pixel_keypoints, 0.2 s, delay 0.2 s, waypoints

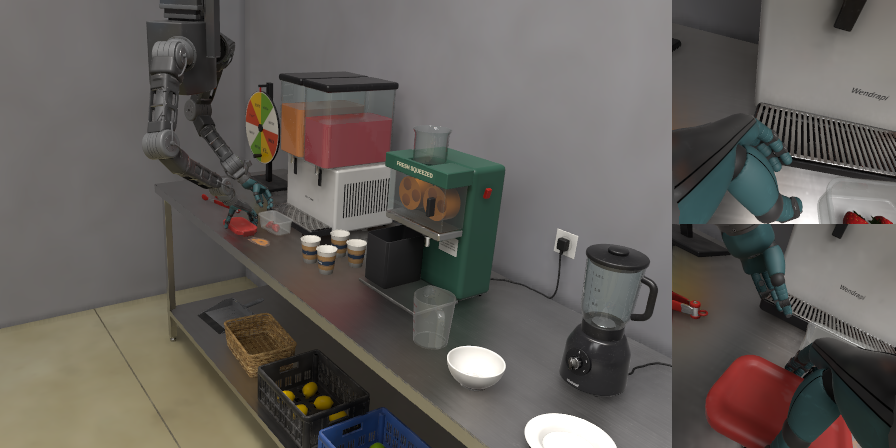R -402 0 2657, -15 87 48, 83 -15 53, 96, tips 15 -13 122, 21 106 124, 4 105 124, -12 106 121. L -308 -82 2771, 33 90 -29, -57 -5 -82, 40, tips 15 -19 124, 24 -75 126, 6 -74 125, -10 -41 66. Base. Camera 941, 5 -94 -34

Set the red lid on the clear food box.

R406461500392501501415495499t500504501i500491502m500495501r500489500 L421435500t500501500i500500500r500500500
